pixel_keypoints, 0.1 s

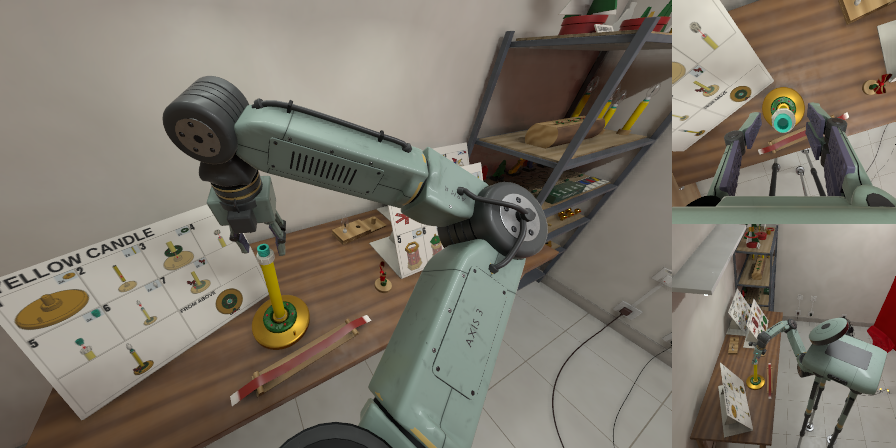R -144 38 438, -4 61 79, 99 -8 11, 60. Base. Camera 1342, 0 -81 -59

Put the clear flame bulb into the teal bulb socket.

R408459485
